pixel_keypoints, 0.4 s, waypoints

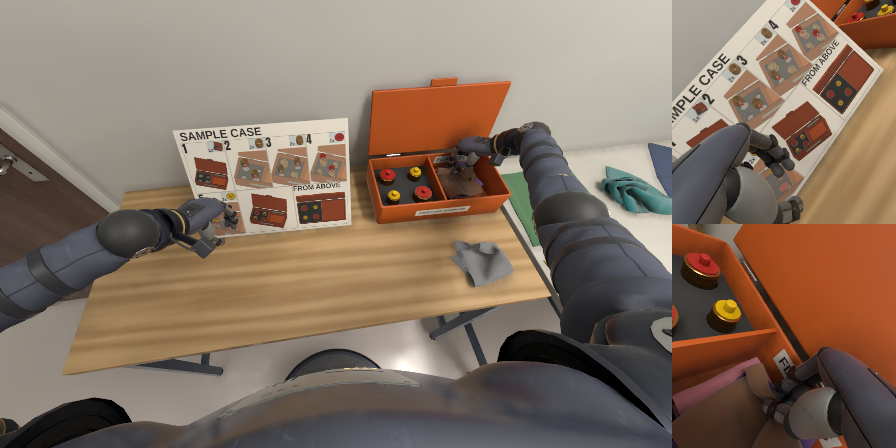R 383 -180 835, -6 47 88, -65 -68 32, 0, tips 27 42 124, 24 57 126, 7 47 122, -10 43 56, -22 42 51. L -255 19 605, 2 46 89, -30 85 -43, 28, tips 15 -25 124, 23 -68 126, 6 -69 125, -10 -40 66, -22 -39 59. Base. Head -8 58. Camera 1526, 0 -53 -85

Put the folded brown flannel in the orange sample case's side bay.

R640373496626422491614408503t485480500i500512499m500524503r500497505l501498507 L364470500383526497395495502t500500500i500500499m500500500r500499500l500500500 B500500500
